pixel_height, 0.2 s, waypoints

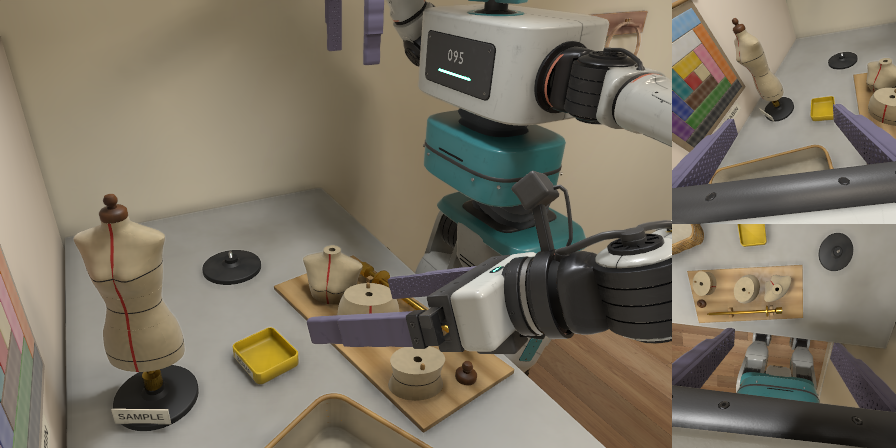R 24 144 870, 0 100 0, -41 0 91, 128. L 27 328 432, -74 44 50, 63 19 76, 128. Base. Camera 604, 0 47 88, 100 1 0

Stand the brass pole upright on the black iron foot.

R351048460 L387325248483521487500 B500500500
